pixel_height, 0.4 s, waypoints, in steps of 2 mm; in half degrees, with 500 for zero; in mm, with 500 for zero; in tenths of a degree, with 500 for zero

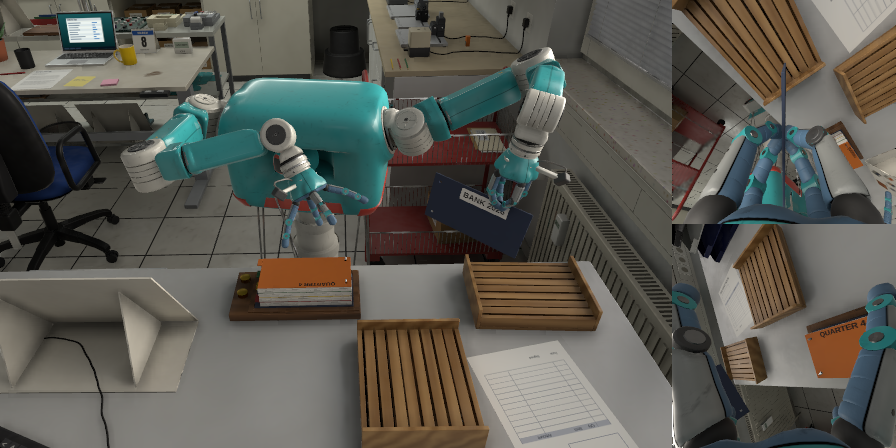R -32 606 855, 46 77 -44, -18 57 80, 126, tips 0 -95 108, 95 0 108, 0 95 109, -95 0 109. L 335 581 889, -16 99 4, 12 6 -99, 1, tips 0 7 123, 8 0 122, 0 -8 122, -7 0 122. Base. Camera 1583, -1 57 82, 100 2 0

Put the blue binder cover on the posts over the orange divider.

R337228490471455493500i500500500m500501499r499500499 L455218501492551519499t500478484i470500476m500528477r528500477 B500500500
